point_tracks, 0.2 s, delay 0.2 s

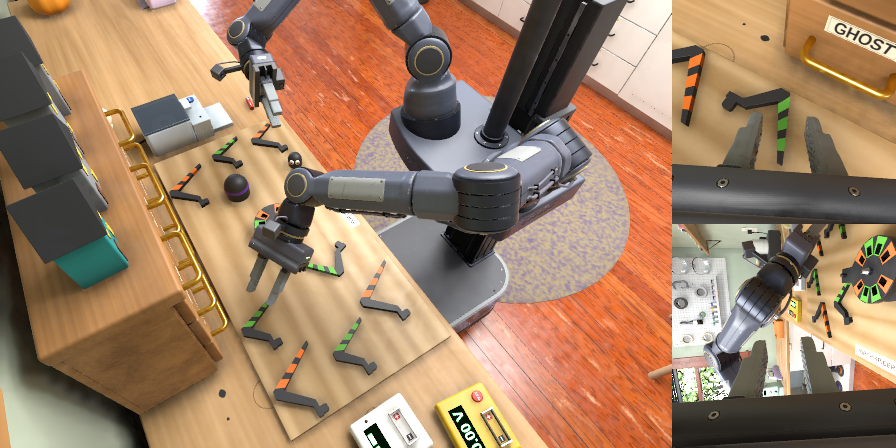R -127 -227 889, 34 88 -34, -18 41 89, 30. L -143 132 819, -41 89 19, -84 -45 31, 38. Base. Camera 821, 0 -58 -82
0: (258.5, 71.8, 0.929)
1: (275.3, 107.1, 0.867)
2: (274.0, 122.4, 0.911)
10: (285.4, 236.1, 0.796)
11: (249.7, 283.5, 0.828)
12: (273.3, 298.6, 0.810)
base: (0.000, 0.000, 0.000)

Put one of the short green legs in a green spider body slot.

0: (258.5, 71.7, 0.929)
1: (275.4, 107.0, 0.866)
2: (274.1, 122.4, 0.911)
10: (284.3, 240.3, 0.801)
11: (248.8, 287.2, 0.833)
12: (272.1, 302.3, 0.815)
